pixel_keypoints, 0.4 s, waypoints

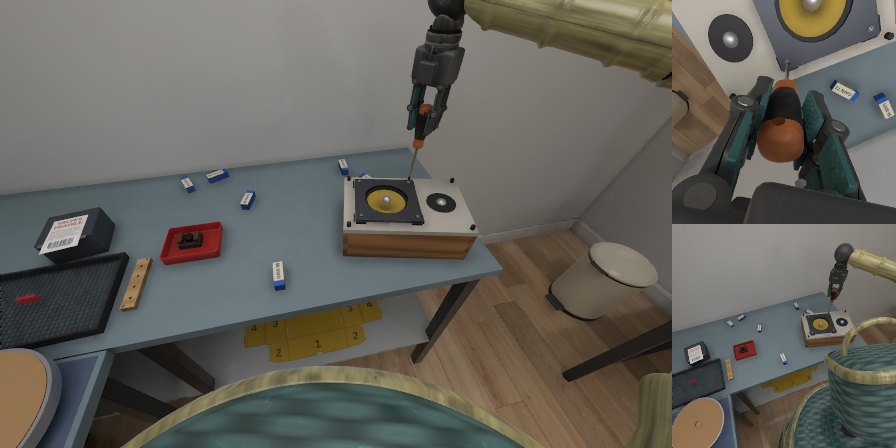R 203 -237 615, 1 70 71, -75 -46 47, 30. Base. Head 3 46. Camera 569, 0 -70 -72

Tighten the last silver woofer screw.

R600259501590346522581347482 B500500500
